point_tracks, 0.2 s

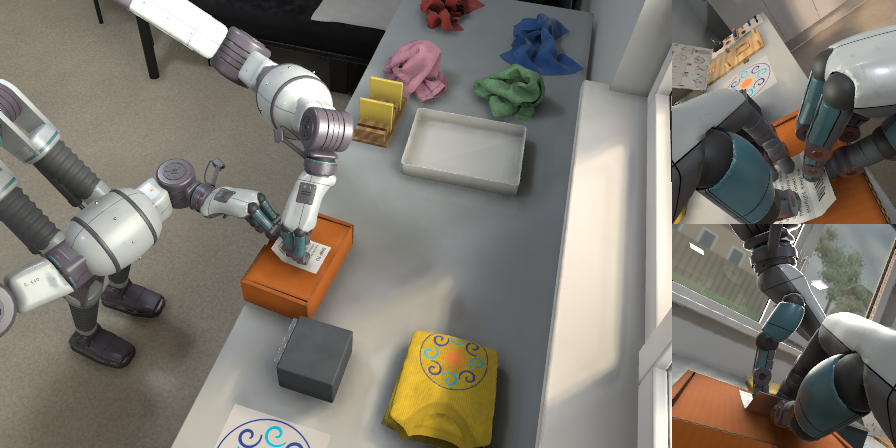R -115 27 1309, 69 66 29, 51 -16 -85, 0, tips 21 51 153, 25 66 155, 9 56 79. L -72 44 1295, 0 66 75, 28 -72 63, 20, tips 21 -38 153, 30 -78 155, 6 -78 154. Base. Camera 1830, 0 -66 -75
0: (238.1, 197.2, 1.275)
1: (278.2, 236.4, 1.318)
2: (282.3, 235.1, 1.301)
3: (0.021, 0.051, 0.153)
4: (0.025, 0.066, 0.155)
5: (0.009, 0.056, 0.079)
10: (297.8, 204.9, 1.205)
11: (303.6, 237.2, 1.308)
12: (297.4, 251.4, 1.282)
13: (0.021, -0.038, 0.153)
14: (0.030, -0.078, 0.155)
15: (0.006, -0.078, 0.154)
base: (0.000, 0.000, 0.000)

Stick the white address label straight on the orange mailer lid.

0: (238.2, 197.2, 1.275)
1: (278.2, 236.4, 1.318)
2: (282.3, 235.1, 1.301)
3: (0.024, 0.061, 0.150)
4: (0.027, 0.054, 0.151)
10: (298.0, 208.0, 1.212)
11: (303.7, 239.9, 1.314)
12: (297.7, 254.1, 1.289)
13: (0.021, -0.039, 0.153)
14: (0.030, -0.078, 0.154)
